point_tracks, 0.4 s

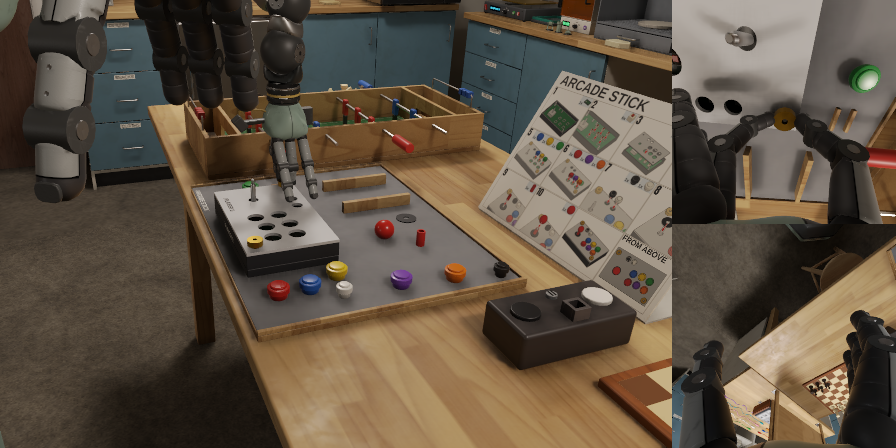R -95 -56 318, -2 90 43, 23 -42 88, 126, tips 0 -75 145, 23 74 147, 0 74 147, -23 74 147. L -96 -85 1165, -2 90 43, -40 -41 82, 18, tips 0 20 145, 23 -94 137, 0 -16 146, -23 -90 139. Base. Camera 507, 2 -90 -44
0: (119.8, -163.3, 0.266)
1: (60.5, 159.2, 0.254)
2: (208.5, 81.0, 0.382)
3: (0.000, -0.075, 0.145)
4: (0.023, 0.074, 0.147)
5: (0.000, 0.074, 0.147)
6: (-0.023, 0.074, 0.147)
10: (282.7, 114.6, 1.113)
11: (280.3, 173.8, 1.181)
12: (287.0, 180.9, 1.149)
13: (0.000, 0.020, 0.145)
14: (0.023, -0.094, 0.137)
15: (0.000, -0.016, 0.146)
16: (-0.023, -0.090, 0.139)
base: (0.000, 0.000, 0.000)

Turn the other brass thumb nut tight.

0: (120.7, -162.7, 0.266)
1: (61.7, 159.9, 0.254)
2: (209.3, 81.3, 0.382)
10: (282.5, 114.8, 1.112)
11: (283.4, 175.1, 1.175)
12: (283.7, 179.8, 1.154)
13: (0.000, 0.011, 0.142)
14: (0.023, -0.089, 0.140)
15: (0.000, -0.003, 0.141)
16: (-0.023, -0.084, 0.142)
base: (0.000, 0.000, -0.001)
